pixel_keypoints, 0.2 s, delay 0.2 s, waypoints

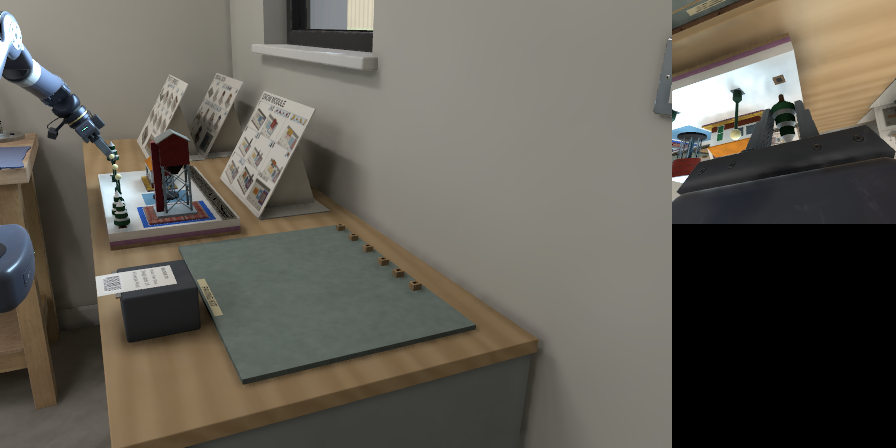R -642 -196 1611, 51 71 48, -41 -30 86, 32. Base. Camera 452, 1 -94 -33

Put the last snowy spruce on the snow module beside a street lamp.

R244354502275406505275401501 B500500500
